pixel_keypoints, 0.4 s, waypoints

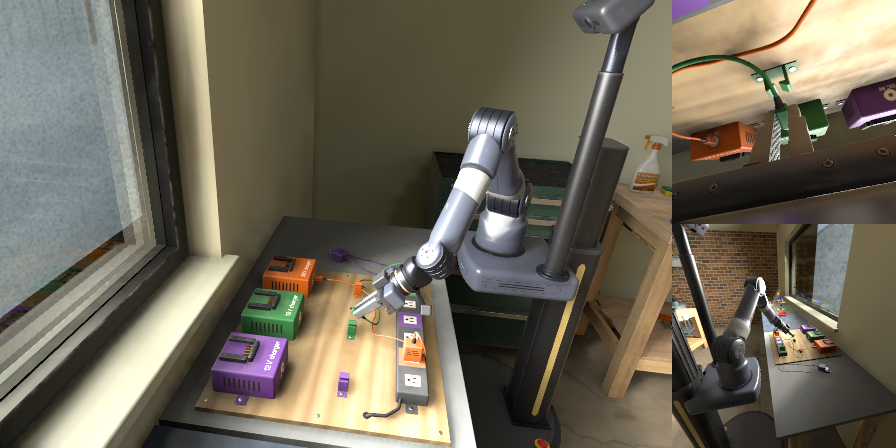R 56 207 1033, -74 57 36, -13 40 -91, 12. Base. Camera 693, 4 -91 -41

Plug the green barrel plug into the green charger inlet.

R531594518500637515499644525
